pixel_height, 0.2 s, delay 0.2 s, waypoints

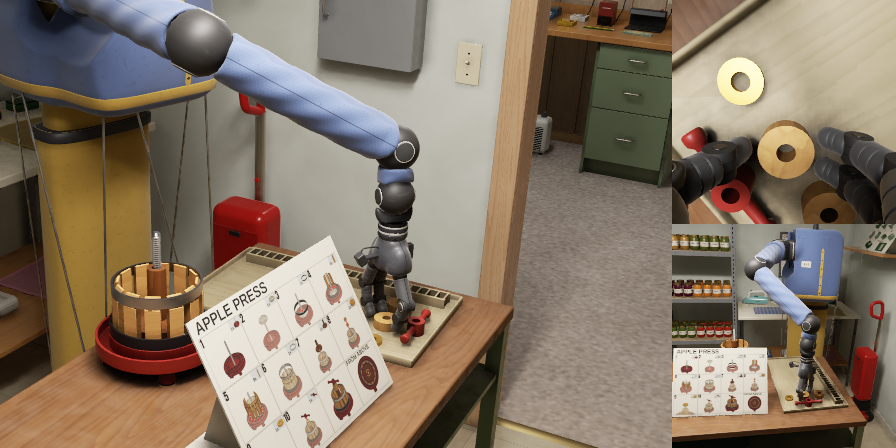R 147 914 1773, 0 100 0, -48 0 88, 58, tips 0 -41 176, 15 39 178, -15 39 178. Camera 948, 2 37 93, 100 -5 0

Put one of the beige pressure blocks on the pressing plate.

R386317028500500500495t500503501i500496500m500496500
